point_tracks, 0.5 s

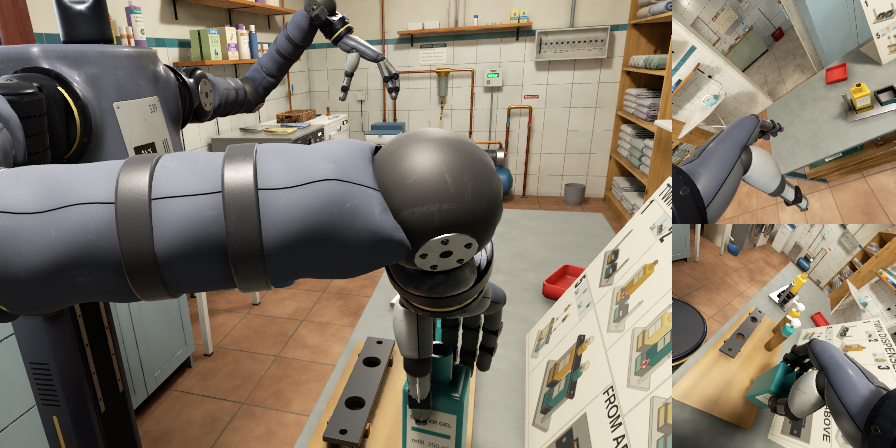R 79 137 408, 5 95 32, 34 -32 88, 46, tips 16 17 124, 21 78 125, 4 78 125, -13 77 122, -28 74 109. L 74 -298 1100, 5 94 32, -98 -1 18, 96, tips 15 12 123, 21 -106 124, 4 -106 125, -13 -107 122, -28 -104 102. Base. Camera 425, -5 -94 -32
0: (429.9, 253.5, 0.369)
1: (420.4, 408.5, 0.379)
2: (433.6, 361.1, 0.437)
3: (0.016, 0.017, 0.124)
4: (0.021, 0.078, 0.125)
5: (0.004, 0.078, 0.125)
6: (-0.013, 0.077, 0.122)
7: (-0.028, 0.074, 0.109)
10: (365.7, 38.5, 1.061)
11: (342.3, 95.0, 1.111)
12: (392.4, 93.1, 1.090)
13: (0.015, 0.012, 0.123)
14: (0.021, -0.106, 0.124)
15: (0.004, -0.106, 0.125)
16: (-0.013, -0.107, 0.122)
17: (-0.028, -0.104, 0.102)
base: (0.000, 0.000, 0.000)

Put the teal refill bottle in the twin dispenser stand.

0: (432.3, 108.5, 0.345)
1: (423.1, 273.8, 0.362)
2: (435.9, 249.4, 0.406)
3: (0.015, 0.029, 0.122)
4: (0.021, 0.069, 0.124)
5: (0.004, 0.075, 0.124)
6: (-0.013, 0.076, 0.121)
10: (365.6, 38.5, 1.062)
11: (342.2, 95.0, 1.111)
12: (392.2, 93.2, 1.091)
